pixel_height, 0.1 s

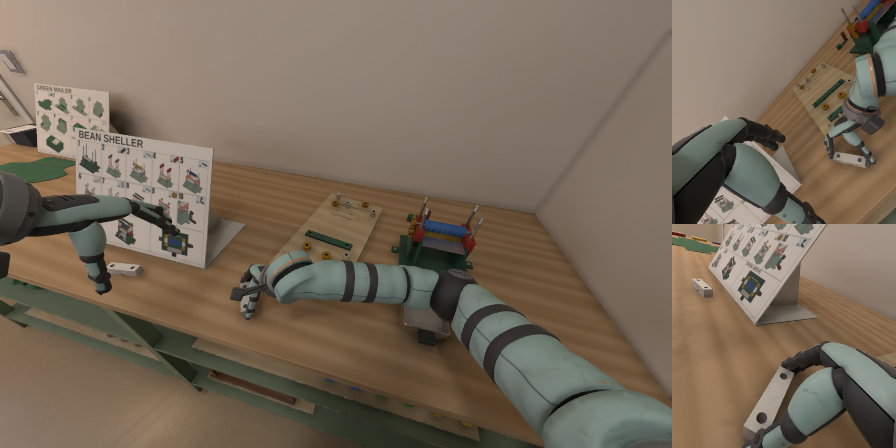R -181 458 297, -47 87 -17, -33 0 94, 81, tips 13 -10 103, 20 86 105, 5 90 106. L -253 234 210, 3 100 8, -27 8 -96, 81, tips 13 11 103, 21 -89 104, 5 -90 105. Base. Camera 476, 3 63 78, 100 -4 0

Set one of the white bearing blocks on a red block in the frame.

R246296015t500500501i500503498m500500500 L139253242t500500500i500500500m500500500 B500500500
